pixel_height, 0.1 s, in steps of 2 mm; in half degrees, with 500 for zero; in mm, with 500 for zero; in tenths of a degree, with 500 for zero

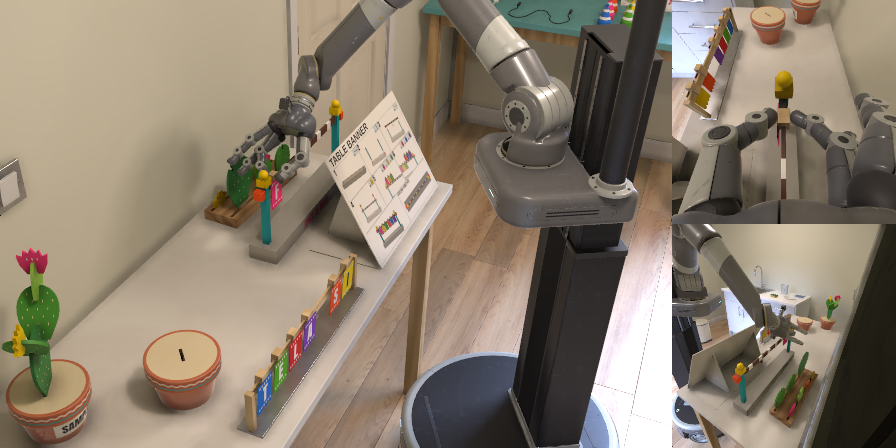R -141 992 1687, -34 59 -73, -90 3 43, 16, tips 0 -21 175, 30 99 174, 0 18 177, -30 99 174. Base. Camera 2001, 0 56 83, 100 -1 0

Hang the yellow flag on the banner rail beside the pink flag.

R273169508500500500507t500496501i500515491m500505501r500516490 B500500500
